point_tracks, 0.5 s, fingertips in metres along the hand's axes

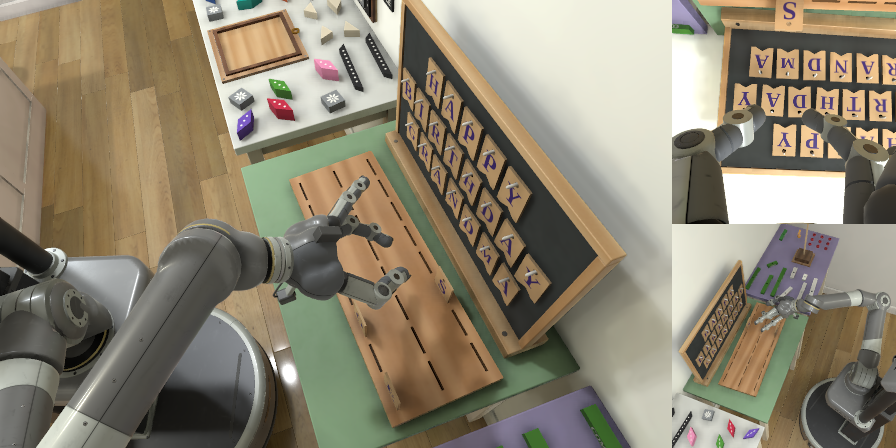R 79 51 655, 84 2 54, -32 -79 53, 39, tips 0 -32 176, 30 124 157, 0 30 178, -30 124 157. Base. Camera 851, -8 -53 -85
0: (319.0, 257.9, 0.590)
1: (394.5, 272.7, 0.640)
2: (379.7, 240.6, 0.671)
3 thumb: (0.000, -0.032, 0.176)
4 index: (0.030, 0.124, 0.157)
5 middle: (0.000, 0.030, 0.178)
6 ring: (-0.030, 0.124, 0.157)
base: (0.000, 0.000, 0.000)

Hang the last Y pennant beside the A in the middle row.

0: (312.9, 256.2, 0.591)
1: (388.4, 271.0, 0.641)
2: (373.9, 239.1, 0.672)
